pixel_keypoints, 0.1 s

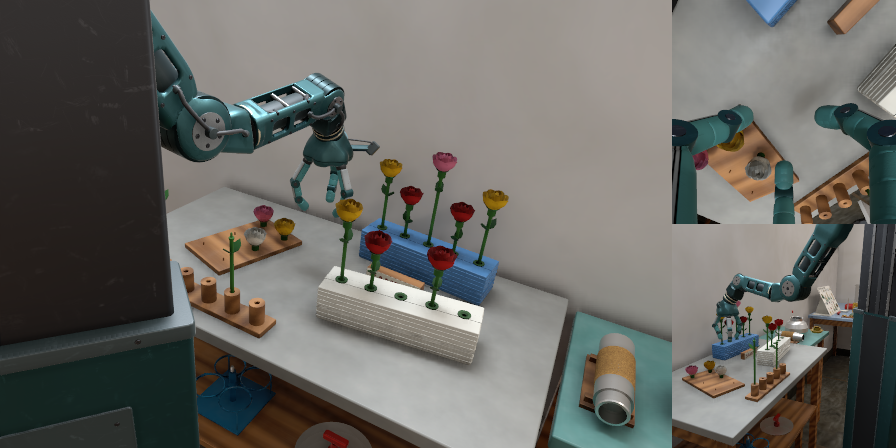R -25 -43 1038, -9 89 45, -31 40 -86, 62, tips 0 -39 153, 34 20 152, -34 20 152. Base. Camera 583, 8 -88 -46

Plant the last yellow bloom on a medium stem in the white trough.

R472385534475454534460477531t500500500i500500500m500500500
